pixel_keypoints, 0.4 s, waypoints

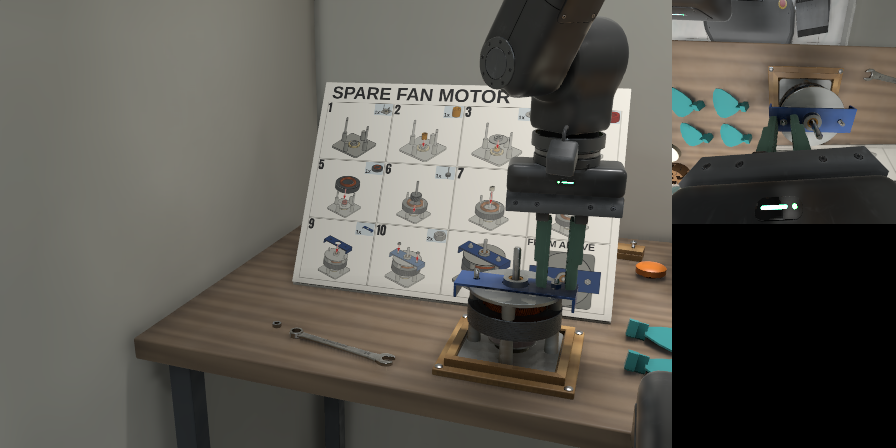R 231 54 746, 1 95 30, -96 -7 26, 18. Base. Camera 383, -2 -95 -30

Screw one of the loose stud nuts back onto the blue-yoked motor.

R727409499727577503708575496 B500500500
